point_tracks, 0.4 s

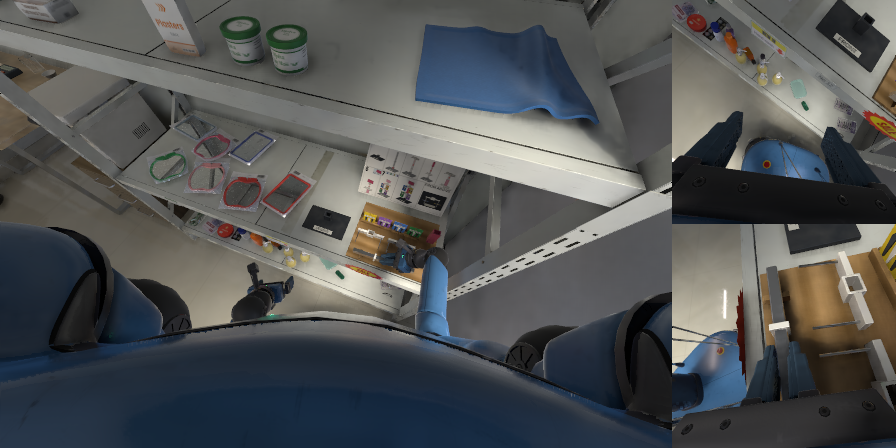R 200 148 927, -62 14 77, 36 -82 45, 15. L -203 199 758, 2 -5 100, 99 -12 -2, 94. Base. Camera 1709, 0 -48 -88
0: (408.7, 258.0, 0.835)
1: (382.1, 262.5, 0.919)
2: (384.4, 254.9, 0.935)
10: (263.2, 295.1, 0.638)
11: (291.8, 280.0, 0.757)
12: (258.6, 283.8, 0.760)
base: (0.000, 0.000, 0.000)

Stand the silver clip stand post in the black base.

0: (408.5, 254.4, 0.811)
1: (382.0, 257.8, 0.899)
2: (382.9, 253.1, 0.907)
10: (263.2, 295.1, 0.638)
11: (291.8, 280.0, 0.757)
12: (258.6, 283.8, 0.759)
